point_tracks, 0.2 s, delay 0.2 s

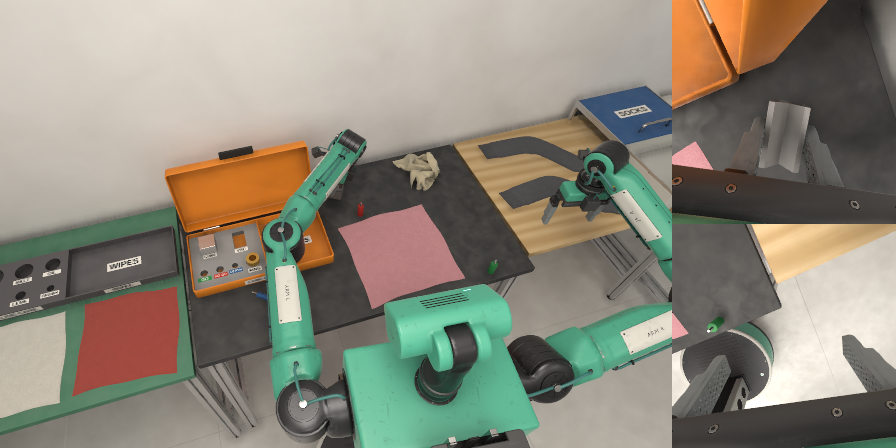R 613 -17 1156, 0 62 79, 100 -6 4, 110. L -9 -119 1439, -25 53 81, 27 -76 59, 36. Base. Camera 1142, 0 -61 -79
0: (587.7, 185.6, 1.061)
1: (543.1, 218.1, 1.153)
2: (591.1, 215.1, 1.158)
10: (342.0, 163.2, 1.342)
11: (334.6, 180.8, 1.455)
12: (330.0, 192.9, 1.422)
base: (0.000, 0.000, 0.000)

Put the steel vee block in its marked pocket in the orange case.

0: (588.0, 185.8, 1.060)
1: (543.4, 218.3, 1.152)
2: (591.4, 215.3, 1.157)
10: (332.0, 165.9, 1.260)
11: (325.6, 186.7, 1.368)
12: (322.1, 190.8, 1.357)
